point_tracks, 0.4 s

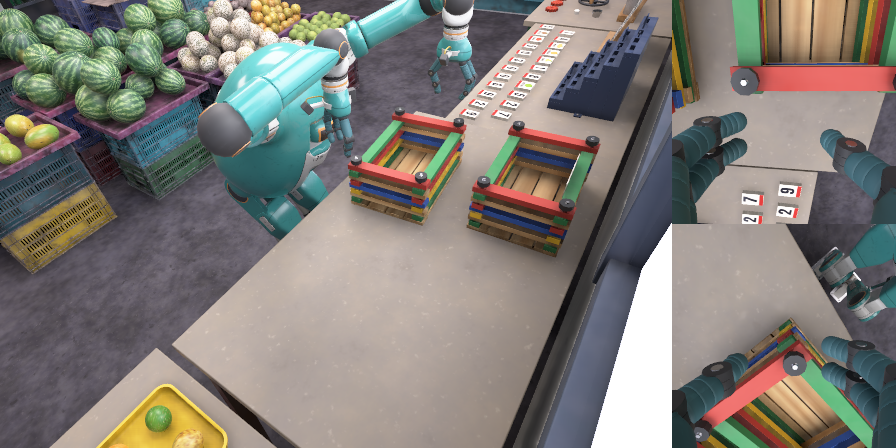R 13 -199 1020, 10 71 70, -38 -62 69, 58, tips 0 -37 146, 12 37 146, -12 38 147. L 319 -371 1153, 11 71 69, -82 -33 47, 57, tips 0 38 146, 12 -37 147, -12 -37 147. Base. Camera 1585, -10 -71 -69
0: (335.4, 97.5, 0.937)
1: (346.7, 150.2, 0.994)
2: (334.5, 134.9, 1.047)
3: (0.000, -0.037, 0.146)
4: (0.012, 0.037, 0.146)
5: (-0.012, 0.038, 0.147)
10: (453.3, 46.0, 1.070)
11: (436.5, 87.2, 1.171)
12: (463.0, 92.0, 1.135)
13: (0.000, 0.038, 0.146)
14: (0.012, -0.037, 0.147)
15: (-0.012, -0.037, 0.147)
base: (0.000, 0.000, 0.000)

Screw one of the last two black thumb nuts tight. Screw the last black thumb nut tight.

0: (313.1, 91.6, 0.893)
1: (326.2, 147.8, 0.948)
2: (314.0, 131.2, 1.004)
3: (0.000, -0.040, 0.146)
4: (0.012, 0.040, 0.146)
5: (-0.012, 0.040, 0.146)
10: (441.8, 24.7, 1.096)
11: (425.3, 66.5, 1.198)
12: (452.3, 71.0, 1.160)
13: (0.000, 0.040, 0.146)
14: (0.012, -0.039, 0.146)
15: (-0.012, -0.039, 0.147)
